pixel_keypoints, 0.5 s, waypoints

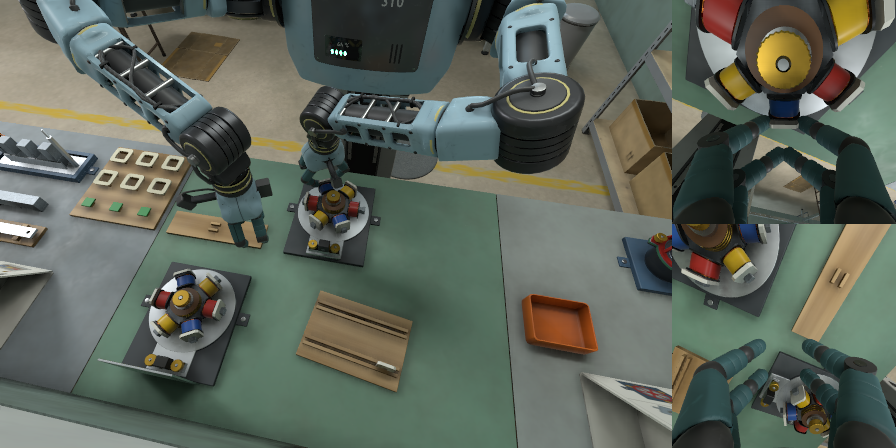R -158 7 621, -1 52 85, -26 -82 50, 37, tips 19 -26 131, 19 27 131, -19 26 131, -19 -26 131. L -32 -116 764, -6 31 95, -94 29 -16, 25, tips 19 21 130, 19 -21 131, -19 -5 126, -19 5 126. Base. Camera 647, 0 -53 -85

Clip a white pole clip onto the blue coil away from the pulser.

R400446500418521502414488498t500500500i500500500m500500500r500500499 L487383500474429499496420501t500505500i500495500m500495501r500505500 B500500500
